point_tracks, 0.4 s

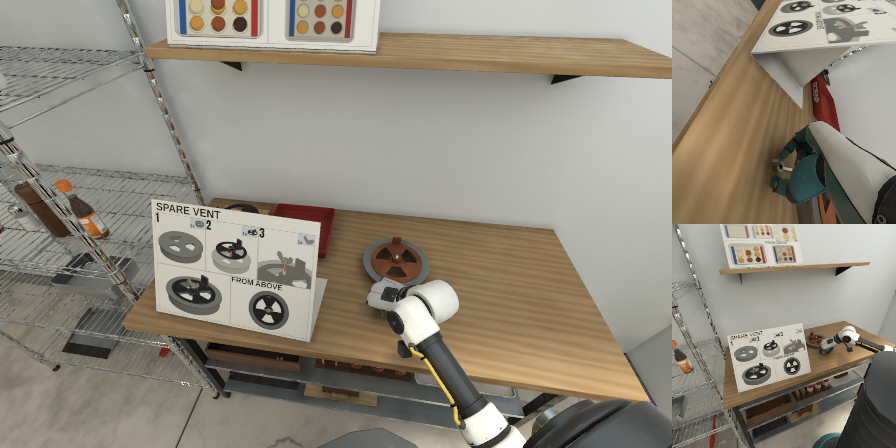R 125 224 768, 17 49 86, -87 -33 36, 17, tips 14 25 125, 15 69 125, 7 45 65, -10 42 58, -22 41 53. Base. Camera 703, 0 -73 -68
0: (381.0, 296.2, 0.665)
1: (389.3, 311.8, 0.761)
2: (376.2, 305.7, 0.774)
3: (0.014, 0.025, 0.125)
4: (0.015, 0.069, 0.125)
5: (0.007, 0.045, 0.065)
6: (-0.010, 0.042, 0.058)
7: (-0.022, 0.041, 0.053)
base: (0.000, 0.000, 0.000)

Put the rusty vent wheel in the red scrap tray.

0: (381.5, 293.4, 0.658)
1: (390.3, 309.7, 0.753)
2: (376.2, 303.2, 0.768)
3: (0.015, 0.023, 0.125)
4: (0.015, 0.070, 0.125)
5: (0.006, 0.045, 0.071)
6: (-0.010, 0.040, 0.065)
7: (-0.021, 0.040, 0.058)
